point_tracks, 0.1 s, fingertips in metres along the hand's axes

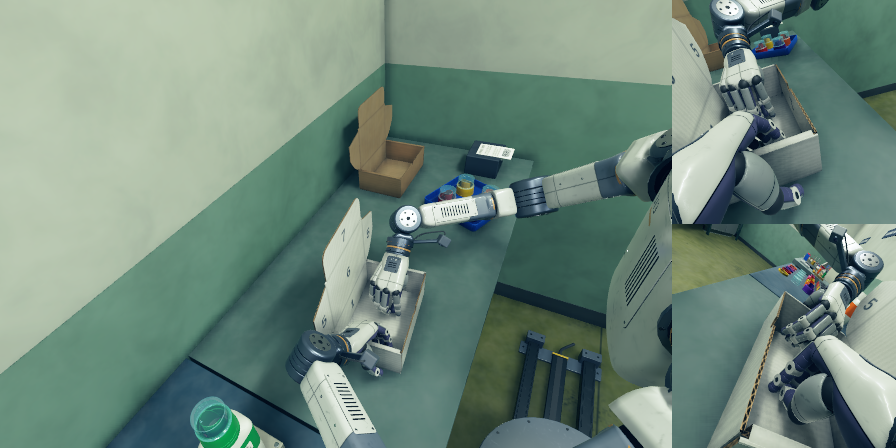R 142 211 926, 3 90 43, -45 39 -80, 0, tips 14 50 116, 25 46 124, 3 49 123, -12 51 122, -27 53 110. L 100 287 820, 50 68 54, -33 72 -61, 48, tips 15 -15 124, 21 -78 125, 4 -78 125, -13 -78 121, -28 -81 109. Base. Camera 1564, -9 -76 -64
0: (395.1, 267.5, 0.875)
1: (394.6, 307.1, 0.934)
2: (391.9, 311.8, 0.918)
3 thumb: (0.014, 0.050, 0.116)
4 index: (0.025, 0.046, 0.124)
5 middle: (0.003, 0.049, 0.123)
6 ring: (-0.012, 0.051, 0.122)
7 little: (-0.027, 0.053, 0.110)
10: (354.9, 326.3, 0.755)
11: (377.2, 370.9, 0.799)
12: (385.1, 341.6, 0.840)
13 thumb: (0.015, -0.015, 0.124)
14 index: (0.021, -0.078, 0.125)
15 middle: (0.004, -0.078, 0.125)
16 ring: (-0.013, -0.078, 0.121)
17 little: (-0.028, -0.081, 0.109)
base: (0.000, 0.000, 0.000)

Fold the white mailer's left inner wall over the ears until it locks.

0: (395.3, 266.4, 0.873)
1: (396.0, 305.9, 0.933)
2: (393.3, 310.7, 0.917)
3 thumb: (0.011, 0.038, 0.120)
4 index: (0.025, 0.051, 0.126)
5 middle: (0.003, 0.050, 0.125)
6 ring: (-0.012, 0.052, 0.122)
7 little: (-0.028, 0.053, 0.109)
10: (357.0, 320.9, 0.736)
11: (378.7, 366.1, 0.783)
12: (386.5, 336.2, 0.823)
13 thumb: (0.015, -0.016, 0.124)
16 ring: (-0.013, -0.078, 0.122)
17 little: (-0.027, -0.081, 0.110)
